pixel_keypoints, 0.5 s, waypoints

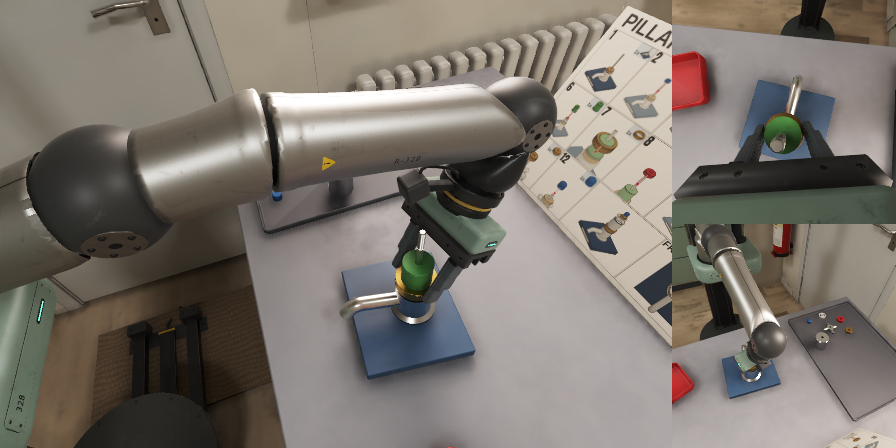R 106 68 498, -30 77 57, -51 -63 59, 54. Base. Camera 530, -9 -64 -76

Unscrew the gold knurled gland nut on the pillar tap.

R602451533604589523557564480 B500500500
